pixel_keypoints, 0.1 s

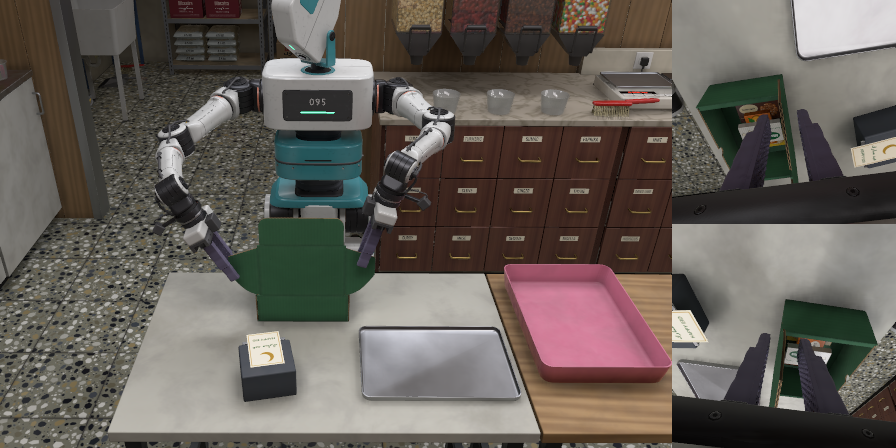R -254 116 1620, 49 75 44, 0 -50 87, 32. L 66 82 1600, -32 82 47, 0 50 -87, 32. Base. Camera 1072, 1 -87 -50

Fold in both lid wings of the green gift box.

R370515500397571509398564491 L542488500526552509525545492
